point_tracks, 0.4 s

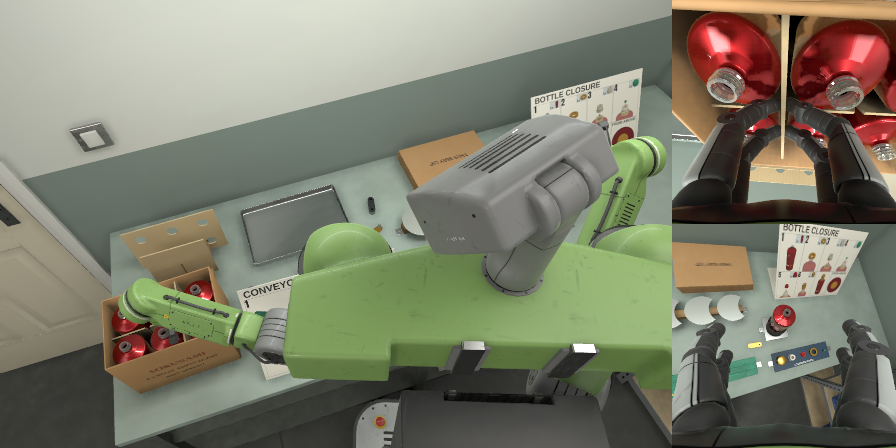R 627 -147 1123, 21 -9 97, 94 -27 -23, 126, tips 18 -74 147, 18 74 147, -18 74 147, -18 -74 147. L -412 234 1216, -1 28 96, -93 34 -11, 0, tips 19 7 146, 18 -8 146, -18 -8 146, -18 6 146. Base. Camera 1297, -6 -57 -82
0: (609.7, 160.8, 1.006)
1: (560.4, 171.4, 1.140)
2: (624.1, 153.6, 1.106)
3: (0.018, -0.074, 0.147)
4: (0.018, 0.074, 0.147)
5: (-0.018, 0.074, 0.147)
6: (-0.018, -0.074, 0.147)
10: (163.6, 306.5, 1.101)
11: (175.5, 312.7, 1.215)
12: (182.8, 310.0, 1.217)
13: (0.019, 0.007, 0.146)
14: (0.018, -0.008, 0.146)
15: (-0.018, -0.008, 0.146)
16: (-0.018, 0.006, 0.146)
base: (0.000, 0.000, 0.000)

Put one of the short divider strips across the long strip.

0: (609.8, 160.8, 1.006)
1: (560.4, 171.4, 1.140)
2: (624.2, 153.6, 1.106)
10: (162.9, 305.9, 1.097)
11: (174.1, 312.3, 1.211)
12: (182.7, 309.2, 1.213)
13: (0.019, 0.009, 0.146)
14: (0.018, -0.010, 0.146)
15: (-0.018, -0.011, 0.146)
16: (-0.018, 0.009, 0.146)
